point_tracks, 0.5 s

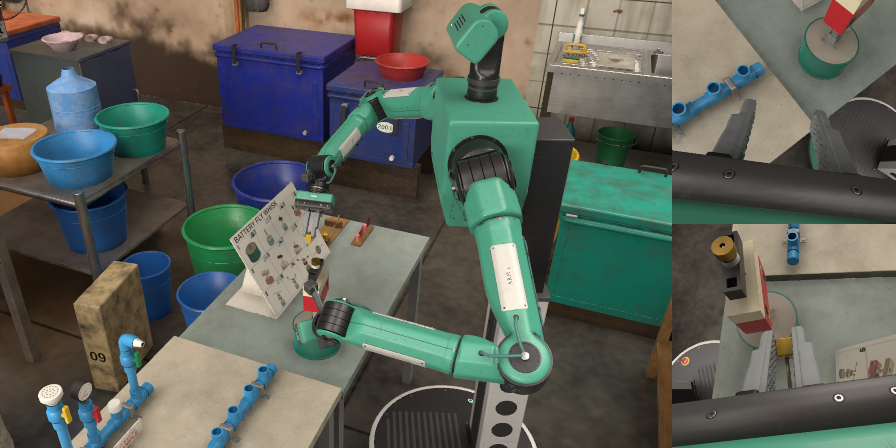R -79 26 1851, -17 96 -23, -97 -13 20, 15. L -56 255 1476, -28 27 92, 93 -18 33, 50. Base. Camera 1277, 0 -86 -51
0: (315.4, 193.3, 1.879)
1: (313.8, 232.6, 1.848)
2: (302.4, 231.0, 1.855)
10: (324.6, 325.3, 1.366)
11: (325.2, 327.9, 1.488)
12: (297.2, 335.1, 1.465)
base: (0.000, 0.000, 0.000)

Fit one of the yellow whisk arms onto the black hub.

0: (311.6, 197.3, 1.811)
1: (307.7, 237.7, 1.780)
2: (300.9, 236.9, 1.784)
10: (324.6, 325.7, 1.365)
11: (325.2, 328.2, 1.488)
12: (297.2, 335.4, 1.464)
